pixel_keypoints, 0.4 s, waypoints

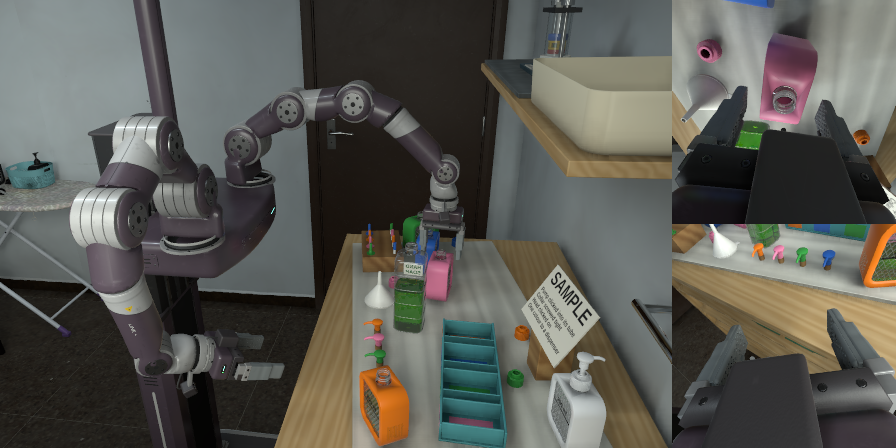R -140 263 1020, 81 17 57, 49 34 -80, 94. L 274 72 1334, 3 92 40, 94 11 -33, 80. Base. Camera 742, -3 -92 -40

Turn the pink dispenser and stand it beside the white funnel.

R373692500419673500441719500 L605504516621569516583562515 B500500500
